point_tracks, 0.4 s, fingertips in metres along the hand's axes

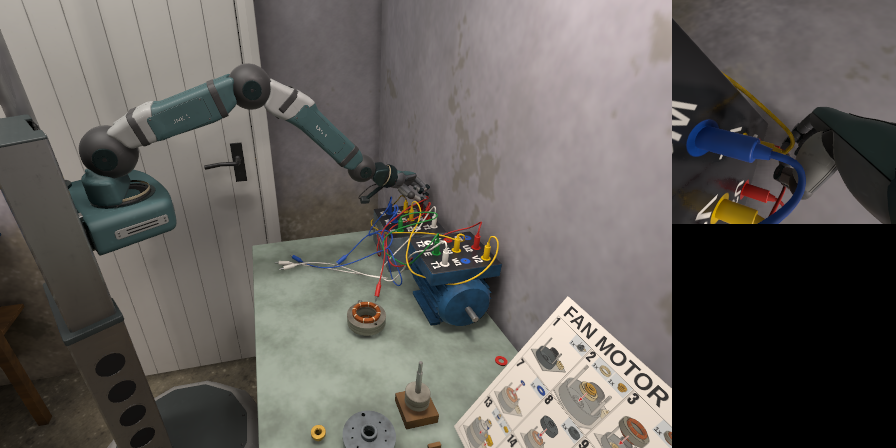R 272 -69 1164, 76 65 -2, 46 -53 71, 0, tips 15 39 104, 20 48 106, 7 44 65. Base. Camera 657, -3 -87 -49
0: (396.4, 173.2, 1.165)
1: (426.5, 201.2, 1.157)
2: (428.5, 197.9, 1.171)
3 thumb: (0.015, 0.039, 0.104)
4 index: (0.020, 0.048, 0.106)
5 middle: (0.007, 0.044, 0.065)
base: (0.000, 0.000, 0.000)

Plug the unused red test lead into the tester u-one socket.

0: (396.5, 173.1, 1.166)
1: (426.5, 201.2, 1.157)
2: (428.6, 197.9, 1.172)
3 thumb: (0.020, 0.058, 0.093)
4 index: (0.024, 0.029, 0.091)
5 middle: (0.007, 0.045, 0.064)
base: (0.000, 0.000, 0.001)
